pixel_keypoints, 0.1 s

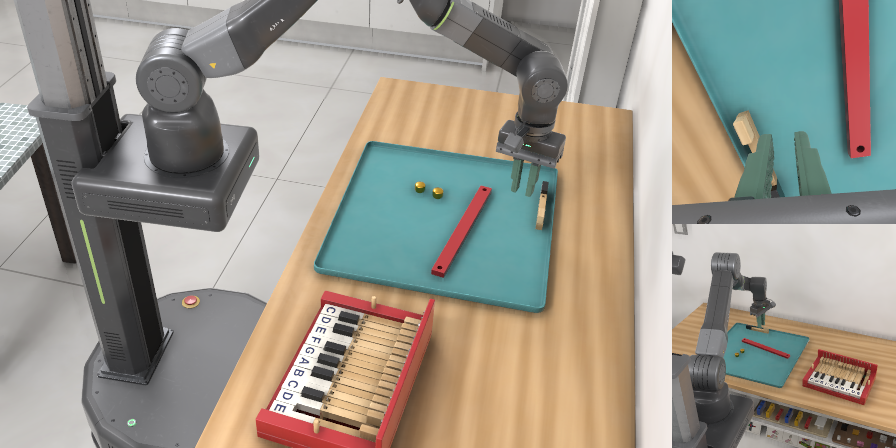R 352 -70 1480, 0 78 63, -87 -31 39, 17. Base. Camera 965, -1 -78 -63

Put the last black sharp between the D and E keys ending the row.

R707354527706436527687430525 B500500500
